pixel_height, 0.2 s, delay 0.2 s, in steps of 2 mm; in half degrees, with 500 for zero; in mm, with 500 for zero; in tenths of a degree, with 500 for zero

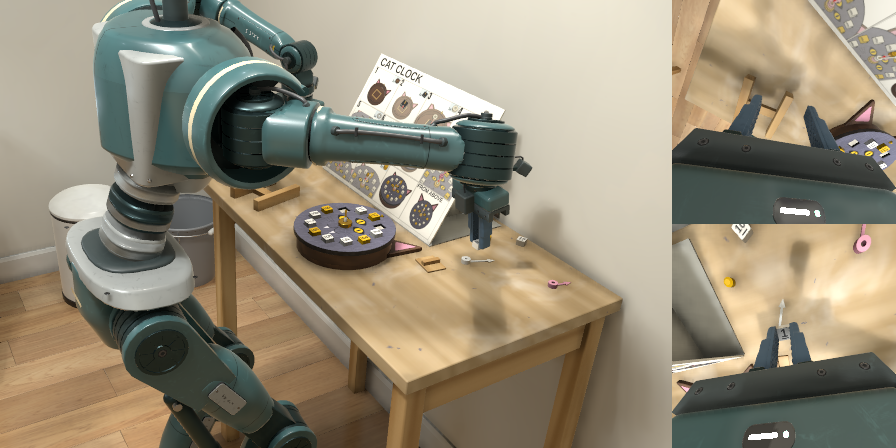R 302 681 1227, 15 99 8, 47 0 -88, 17. L -59 640 1516, -1 100 -1, 84 0 -55, 60. Base. Camera 1519, 2 47 88, 100 -4 0

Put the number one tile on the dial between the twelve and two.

R421222426500497501493 L295150439
